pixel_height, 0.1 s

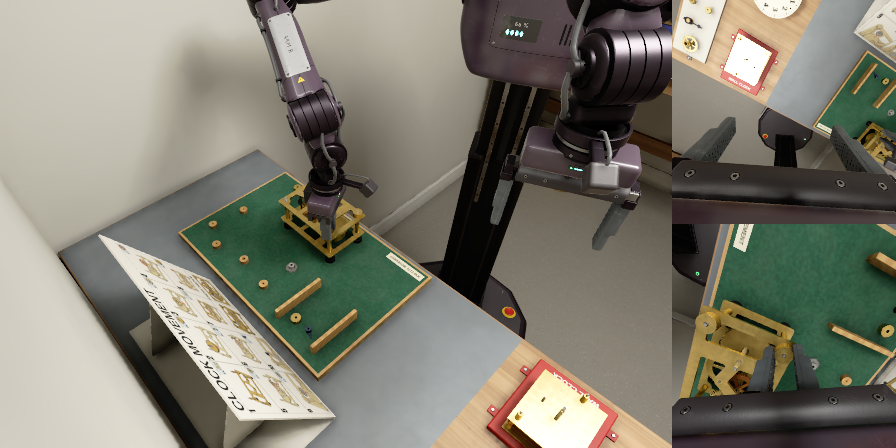R -27 695 666, 0 100 0, -30 0 -95, 20. L 257 404 390, 0 100 0, -92 0 38, 110. Base. Camera 811, -1 71 70, 100 2 0

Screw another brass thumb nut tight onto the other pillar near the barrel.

R328228117500552500480 L546224407 B500500500
